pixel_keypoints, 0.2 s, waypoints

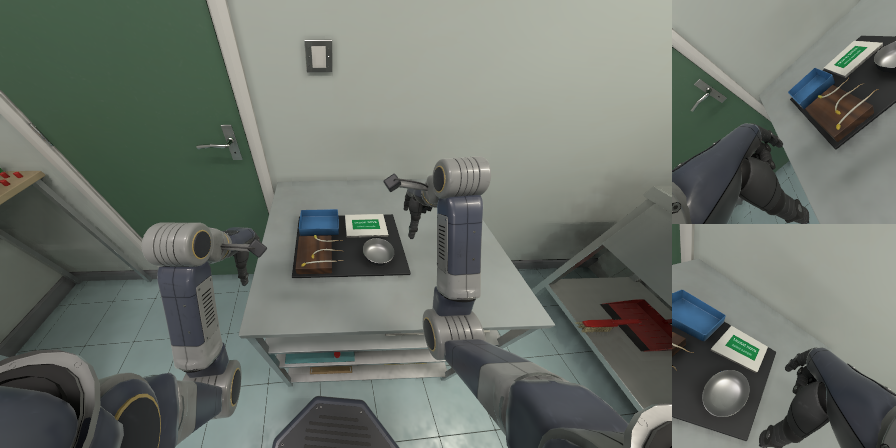R 195 -13 598, -2 70 71, 9 -71 70, 62, tips 15 -6 124, 16 98 125, 6 44 75, -10 40 67, -21 39 60. L -212 95 564, 0 70 71, -6 71 -70, 62, tips 15 6 125, 16 -99 126, 6 -44 75, -10 -40 66, -21 -39 60. Base. Camera 615, 0 -70 -72

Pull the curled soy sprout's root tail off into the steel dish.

R584446540568513537567488520t500511498i499487492m500500499r500500499l500500499 L412504534422569539428536520t500490499i500512495m500500499r500500500l500501500 B500500500
